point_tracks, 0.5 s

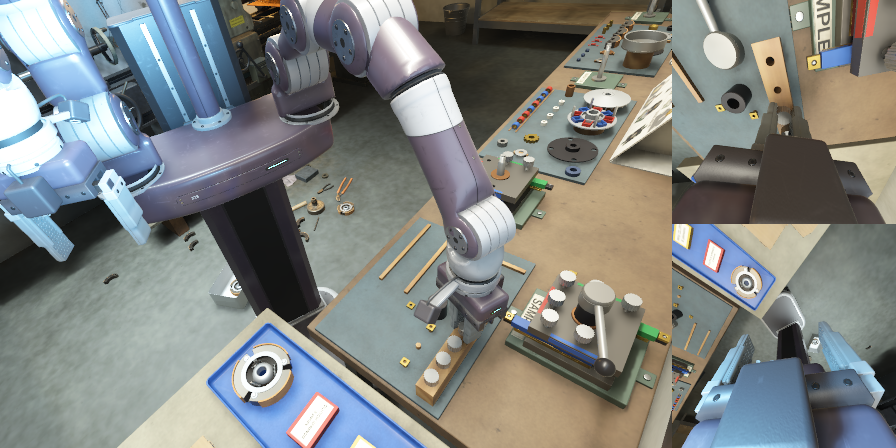R -299 19 478, 17 73 67, -98 20 2, 94. L 208 165 603, 16 72 67, 43 56 -71, 21. Base. Camera 613, -16 -73 -67
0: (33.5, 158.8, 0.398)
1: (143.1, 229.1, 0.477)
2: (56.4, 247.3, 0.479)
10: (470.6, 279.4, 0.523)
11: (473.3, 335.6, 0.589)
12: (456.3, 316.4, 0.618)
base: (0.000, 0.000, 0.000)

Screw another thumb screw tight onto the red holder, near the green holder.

0: (33.1, 159.1, 0.397)
1: (142.9, 229.4, 0.476)
2: (56.2, 247.5, 0.479)
10: (472.5, 265.5, 0.503)
11: (470.4, 320.1, 0.577)
12: (461.7, 310.6, 0.591)
